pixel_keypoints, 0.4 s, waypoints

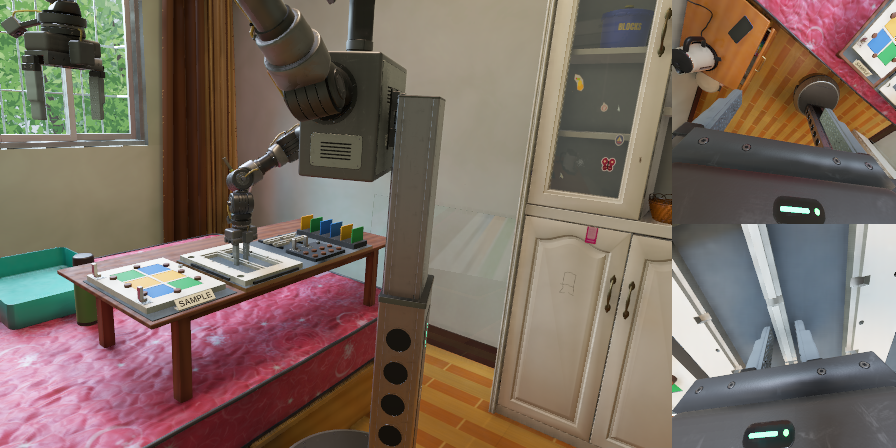R -335 130 1642, -5 97 24, 62 -16 77, 31. L -451 -189 787, -5 97 24, 29 -21 93, 110. Base. Camera 1337, 5 -97 -24

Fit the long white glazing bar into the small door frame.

R405491495398543493411538498 L229221500 B500500500
